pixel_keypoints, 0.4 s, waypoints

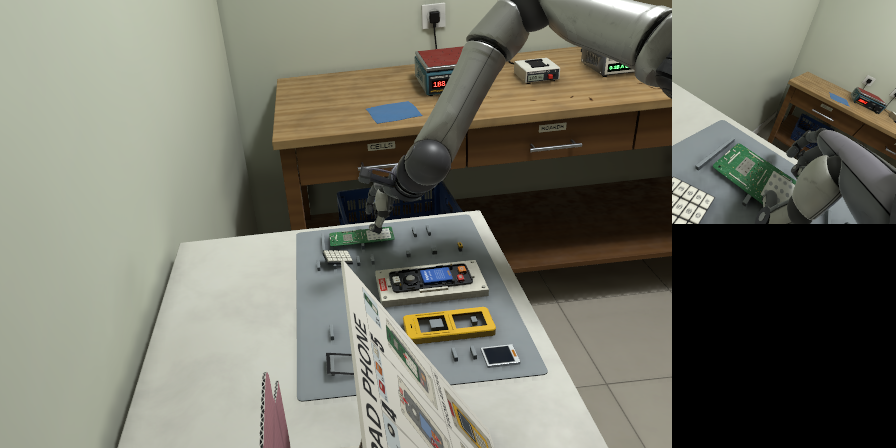R 59 -2 1116, -36 82 44, -7 -50 87, 31, tips 13 10 91, 13 70 91, 6 37 62, -8 34 55. Base. Camera 1418, -9 -86 -50

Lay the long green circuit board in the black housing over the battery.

R550435513524527515522509511t499500500i499500500m500500500r500500499 B500500500
